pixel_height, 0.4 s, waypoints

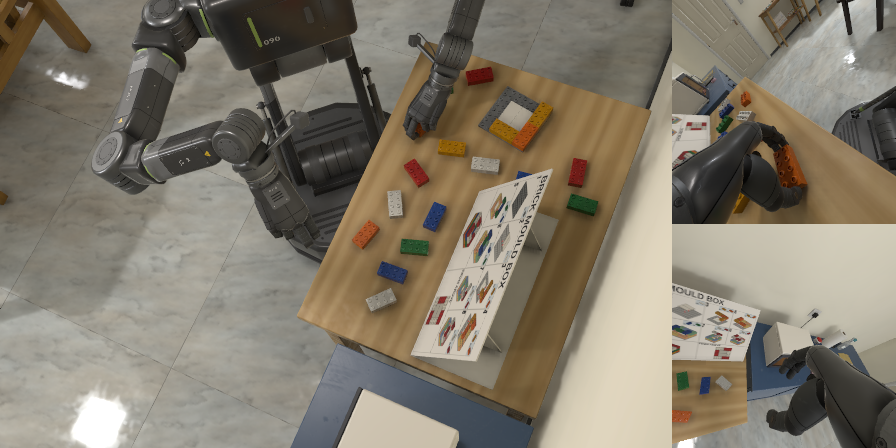R -269 1354 496, 0 100 0, 51 0 -86, 54, tips 15 12 124, 23 81 125, 6 81 125, -10 40 66, -22 39 59. L -53 1782 897, 0 100 0, 66 0 75, 58, tips 15 -11 124, 24 -84 125, 6 -84 125, -10 -40 63, -21 -39 57. Base. Camera 1801, -14 93 34, 99 15 0

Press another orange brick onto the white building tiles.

R299220447500500500499t500500500i500500500m500500500r500500500l500500500 L422119026500500500485t502462491i499521497m500520496r500500496l501499497 B500500500
